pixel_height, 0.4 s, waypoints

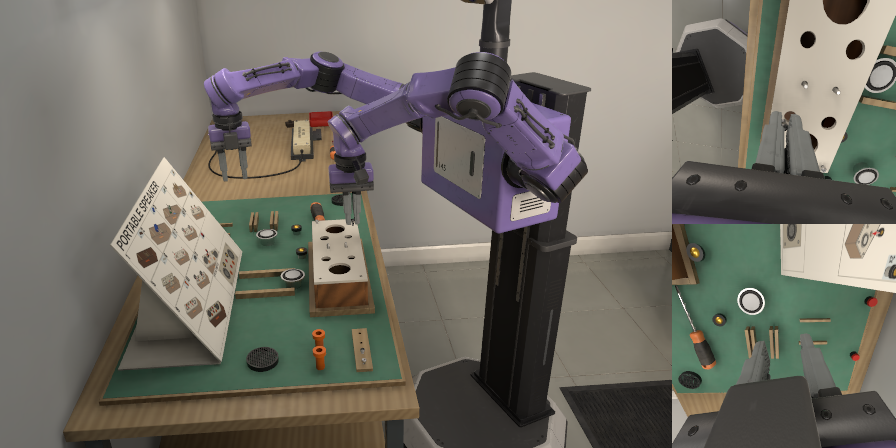R -270 530 1343, 0 100 0, -97 0 -22, 36. L 13 588 1197, 0 100 -1, -100 0 -5, 8. Base. Camera 732, -2 45 89, 100 4 0

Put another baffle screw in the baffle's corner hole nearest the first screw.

R234173203500500500500 L350210119501500500498 B500500500
